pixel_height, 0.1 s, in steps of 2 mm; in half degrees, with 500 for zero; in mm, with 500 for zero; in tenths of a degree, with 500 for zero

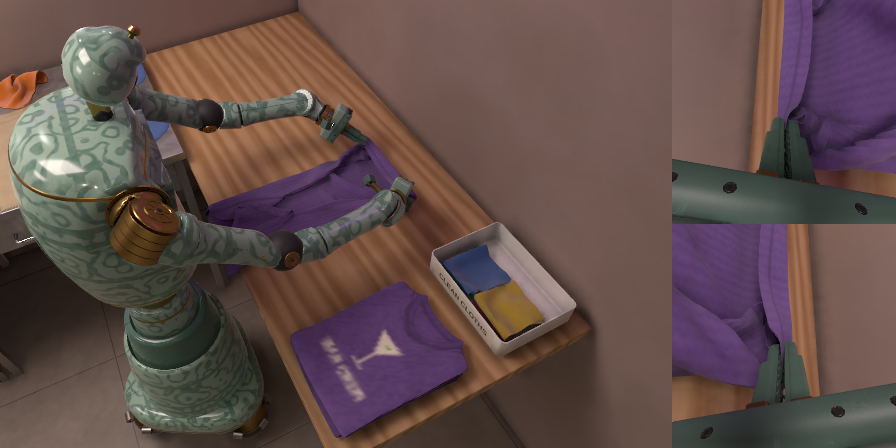R 156 1108 1049, 31 53 79, 42 -82 39, 4. L 45 1106 1267, 82 53 -21, -56 82 -12, 3. Base. Camera 1984, -3 77 64, 100 3 0

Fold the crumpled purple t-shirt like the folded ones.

R398193435500500500496 L357142436500500500499
